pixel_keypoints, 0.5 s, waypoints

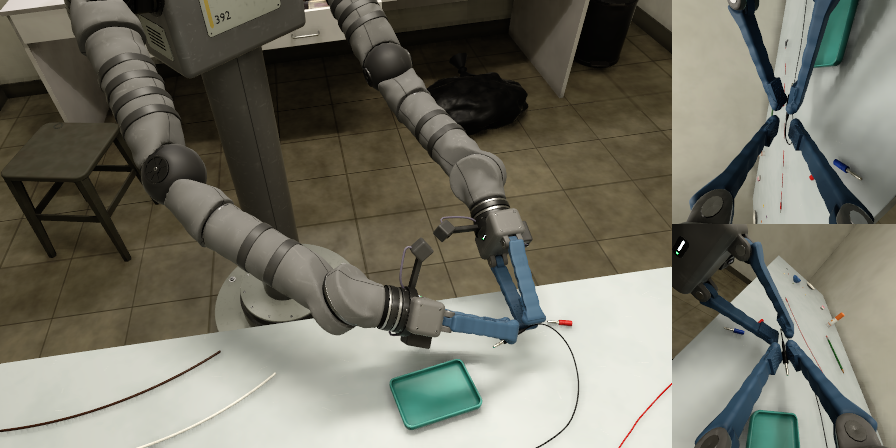R 249 156 753, 96 21 17, 18 -2 -98, 7. L 288 140 765, 18 88 -44, -1 45 89, 16. Camera 740, -8 -70 -71

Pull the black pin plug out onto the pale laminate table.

R591635500663654497671659503 L661543496684656495692647495
